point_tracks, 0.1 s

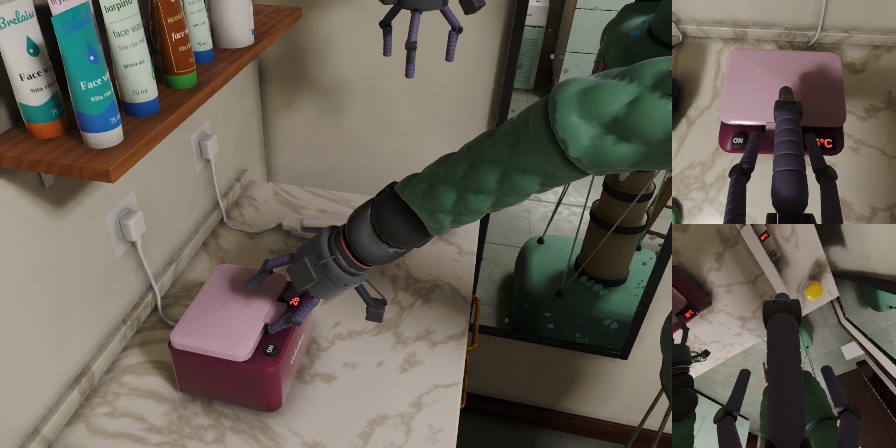R 125 -250 906, 0 82 57, 26 -55 79, 102. L -86 106 795, -68 48 55, -12 -82 56, 63. Camera 677, 0 -82 -57
0: (420.5, -17.1, 0.837)
1: (408.2, 77.4, 0.857)
2: (419.7, 51.5, 0.954)
10: (331.5, 261.4, 0.729)
11: (270.6, 273.7, 0.819)
12: (274.4, 327.7, 0.772)

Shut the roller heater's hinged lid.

0: (420.3, -16.9, 0.837)
1: (407.9, 77.6, 0.857)
2: (419.4, 51.6, 0.954)
10: (343.1, 250.2, 0.713)
11: (279.7, 264.0, 0.803)
12: (284.1, 318.5, 0.756)
